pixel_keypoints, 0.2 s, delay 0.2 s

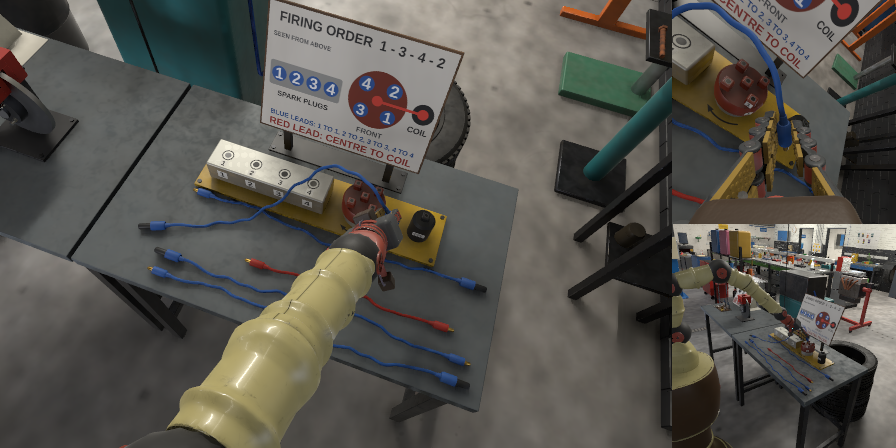R 107 -13 913, 29 -24 93, 87 -34 -36, 16. Base. Camera 993, 7 -47 -88

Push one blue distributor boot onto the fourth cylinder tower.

R519494523526459510535458518 B500500500
